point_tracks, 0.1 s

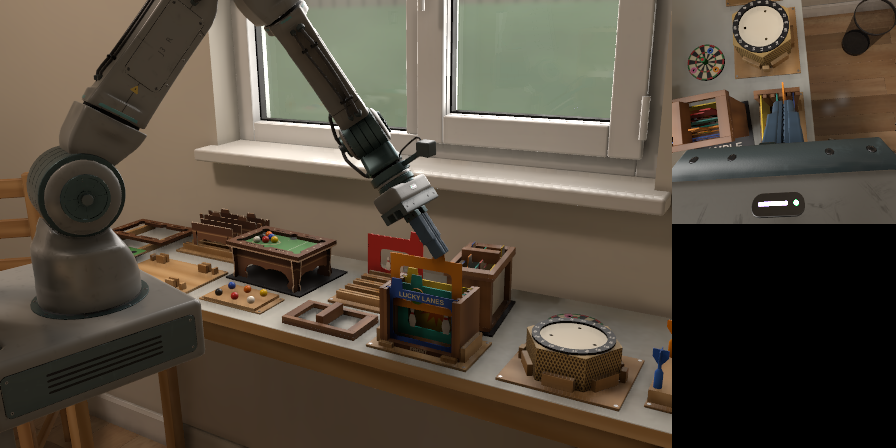R 165 41 1189, 53 84 -8, -55 26 -79, 1. Base. Camera 578, -3 -96 -29
0: (397.4, 185.9, 1.199)
1: (439.9, 246.3, 1.197)
2: (434.3, 250.0, 1.180)
base: (0.000, 0.000, 0.000)

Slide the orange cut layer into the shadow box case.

0: (397.7, 207.5, 1.210)
1: (439.8, 267.4, 1.208)
2: (434.5, 271.2, 1.192)
